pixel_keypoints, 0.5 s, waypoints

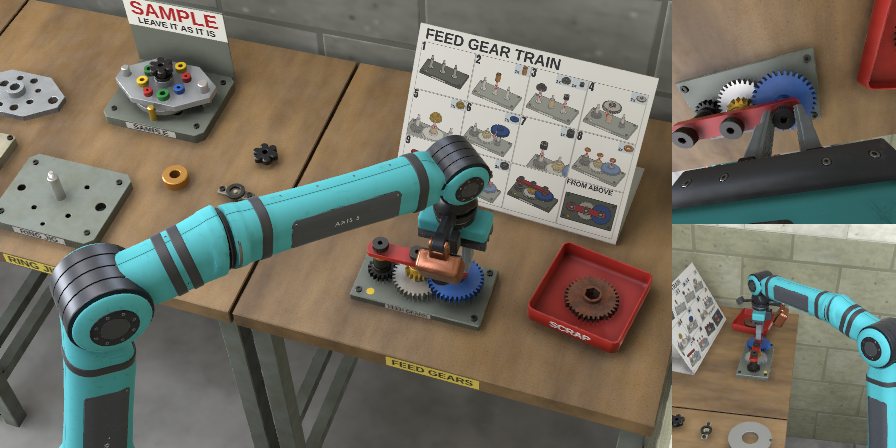R 197 62 1845, 8 64 77, 93 22 -28, 26. Camera 1565, -8 -64 -77

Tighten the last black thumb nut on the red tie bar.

R618485500599547501636561498
